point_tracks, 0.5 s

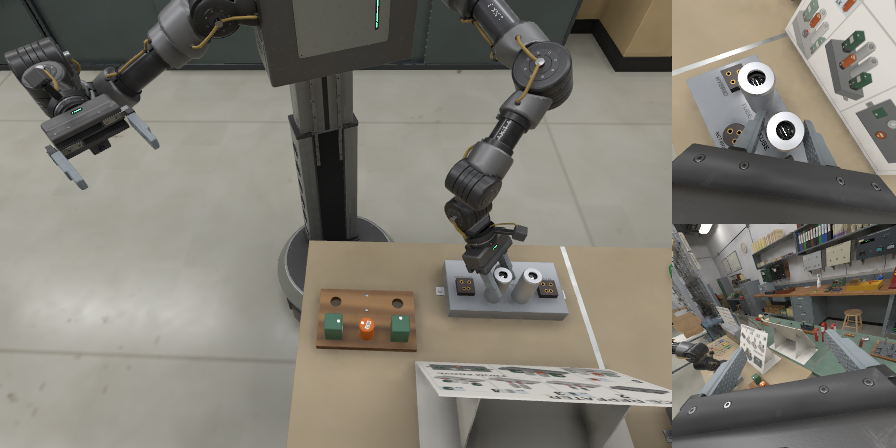R -336 -99 663, 69 62 -37, -72 57 -40, 110. L 374 134 972, 48 81 34, -68 59 -43, 51. Camera 967, -4 -62 -79
0: (78.5, 117.1, 0.707)
1: (153.4, 137.9, 0.689)
2: (75.1, 181.0, 0.637)
10: (482.3, 240.1, 0.931)
11: (493.4, 292.8, 0.957)
12: (509.6, 272.4, 0.987)

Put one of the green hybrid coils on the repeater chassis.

0: (78.3, 117.1, 0.707)
1: (153.2, 137.8, 0.690)
2: (74.9, 180.9, 0.637)
10: (464.2, 218.9, 0.914)
11: (472.5, 274.4, 0.938)
12: (492.9, 256.3, 0.964)
